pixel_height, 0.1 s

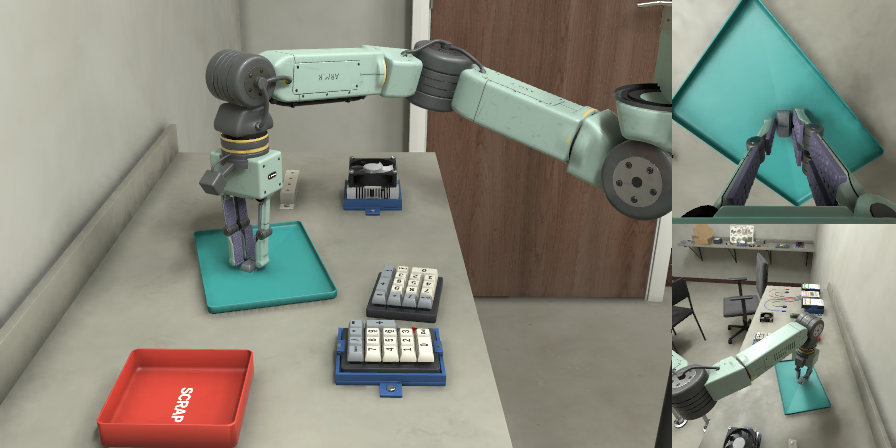R -124 470 1011, 0 100 0, -86 0 52, 22. Base. Camera 498, 0 39 92, 100 1 0

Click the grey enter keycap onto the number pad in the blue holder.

R251250028500500500488 B500500500
